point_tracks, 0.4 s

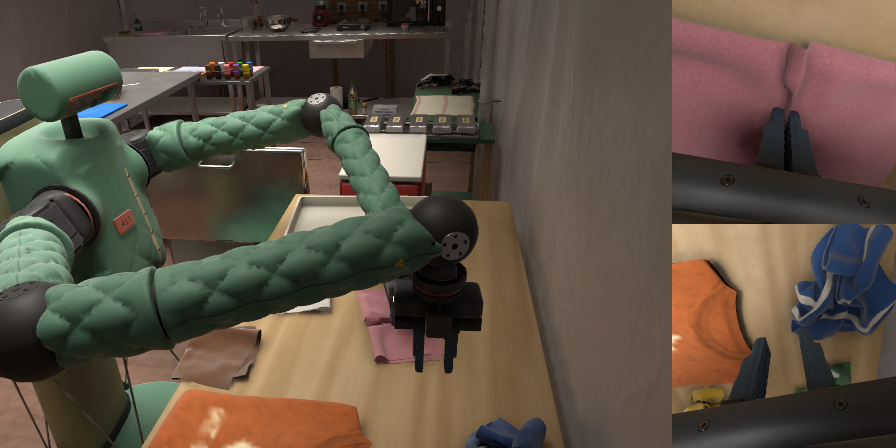R 136 192 760, 4 89 46, 99 1 -10, 29. L 130 206 1190, 4 89 45, -8 -45 89, 3. Base. Camera 746, -4 -89 -46
0: (436.7, 289.4, 0.705)
1: (414.9, 360.3, 0.763)
2: (450.5, 361.5, 0.758)
10: (395.0, 270.4, 1.135)
11: (393.5, 314.0, 1.200)
12: (395.4, 320.4, 1.179)
base: (0.000, 0.000, 0.000)

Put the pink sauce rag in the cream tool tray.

0: (437.1, 289.8, 0.705)
1: (415.3, 360.6, 0.763)
2: (450.9, 361.9, 0.758)
10: (395.1, 267.3, 1.132)
11: (393.7, 311.6, 1.196)
12: (395.3, 317.1, 1.178)
